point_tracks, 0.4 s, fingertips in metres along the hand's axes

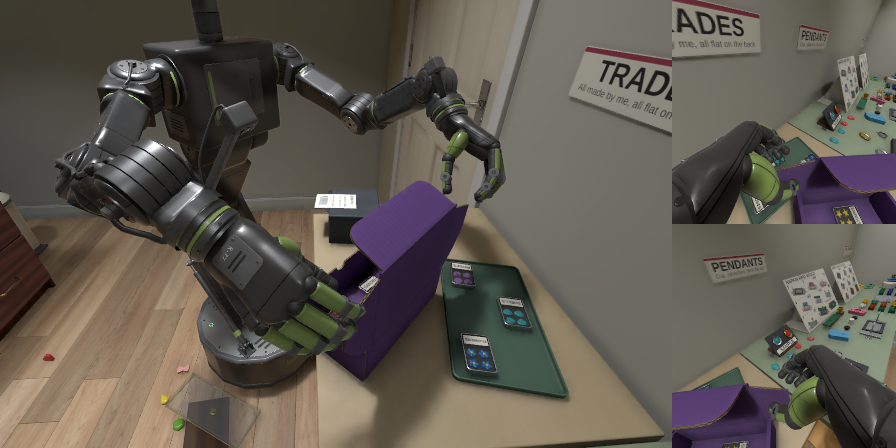R 3 80 354, 62 42 66, 48 46 -75, 35, tips 15 22 125, 21 72 126, 4 72 125, -12 73 121, -28 75 109. L 218 -59 552, -29 95 -7, -87 -24 43, 36, tips 15 -21 125, 21 -72 125, 4 -72 125, -12 -73 122, -28 -75 110. Base. Camera 481, 0 -83 -56
0: (250.5, 257.8, 0.275)
1: (326.4, 281.6, 0.375)
2: (351.0, 313.7, 0.333)
3 thumb: (0.015, 0.022, 0.125)
4 index: (0.021, 0.072, 0.126)
5 middle: (0.004, 0.072, 0.125)
6 ring: (-0.012, 0.073, 0.121)
7 little: (-0.028, 0.075, 0.109)
10: (481.7, 122.9, 0.561)
11: (446.3, 185.4, 0.564)
12: (480.8, 191.7, 0.540)
13 thumb: (0.015, -0.021, 0.125)
14 index: (0.021, -0.072, 0.125)
15 middle: (0.004, -0.072, 0.125)
16 ring: (-0.012, -0.073, 0.122)
17 little: (-0.028, -0.075, 0.110)
base: (0.000, 0.000, 0.000)

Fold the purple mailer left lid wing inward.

0: (281.6, 272.2, 0.290)
1: (346.1, 292.7, 0.387)
2: (364.3, 313.0, 0.361)
3 thumb: (0.015, 0.031, 0.125)
4 index: (0.021, 0.060, 0.126)
5 middle: (0.004, 0.065, 0.125)
6 ring: (-0.012, 0.064, 0.121)
7 little: (-0.028, 0.065, 0.109)
10: (479.8, 138.0, 0.557)
11: (447.9, 201.4, 0.558)
12: (470.3, 206.7, 0.543)
13 thumb: (0.015, -0.032, 0.125)
14 index: (0.021, -0.063, 0.125)
15 middle: (0.004, -0.063, 0.125)
16 ring: (-0.012, -0.064, 0.122)
17 little: (-0.027, -0.066, 0.110)
